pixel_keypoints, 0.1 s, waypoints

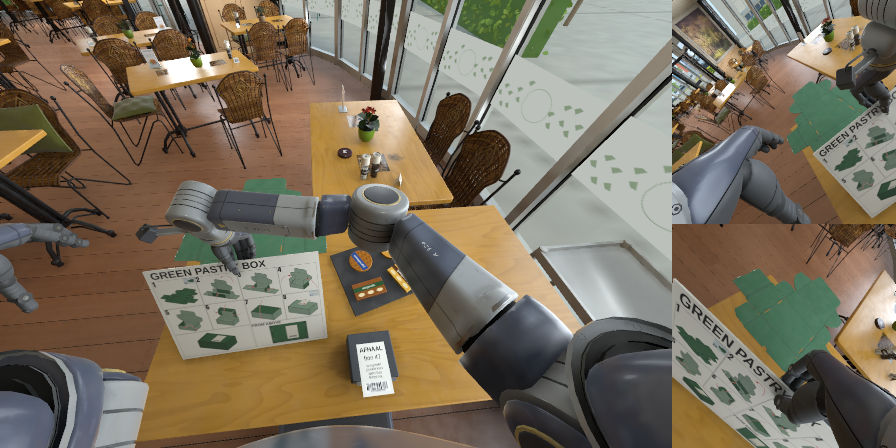R -250 111 560, 12 88 46, -25 -42 87, 0, tips 15 41 124, 21 55 124, 4 53 125, -12 51 122, -28 52 109. L -481 80 384, 0 62 78, 5 78 -62, 96, tips 15 12 123, 21 -106 124, 4 -106 125, -13 -107 122, -28 -104 102. Base. Head -3 52. Camera 757, 0 -62 -78

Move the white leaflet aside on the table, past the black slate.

R378491460395562458397552471t502516494i499494498m501493497r501497499l500501500 L137505500193619500243526500 B501500500 E505498
